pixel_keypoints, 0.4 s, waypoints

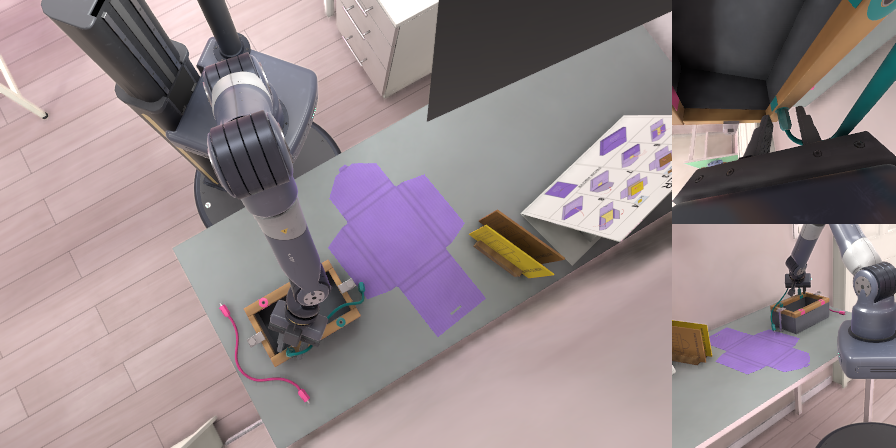R -99 277 998, -21 74 63, 94 34 -8, 35. Camera 1142, -1 -17 -99

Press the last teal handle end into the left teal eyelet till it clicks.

R478572501454620501480635500
